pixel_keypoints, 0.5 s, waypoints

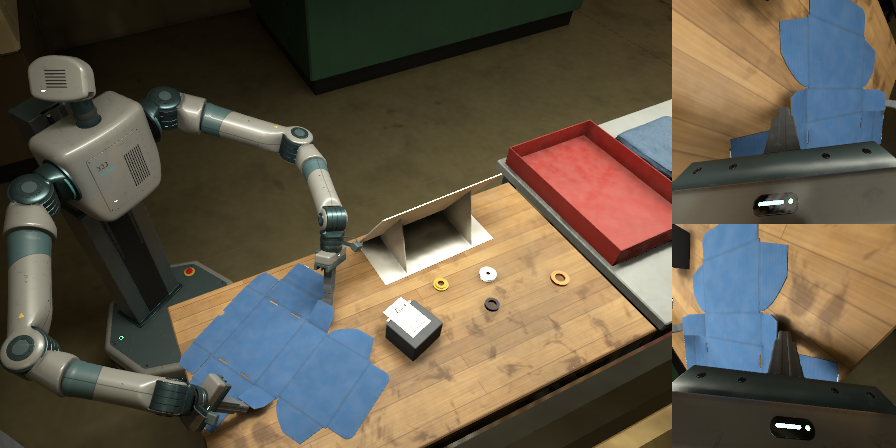R -244 478 1349, 48 37 80, -56 83 -5, 0. L -24 233 1564, -6 96 28, -40 23 -88, 0. Base. Camera 1348, -3 -67 -74

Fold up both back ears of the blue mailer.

R395746497421736508417747508 L492573464480628469484625469 B500500500
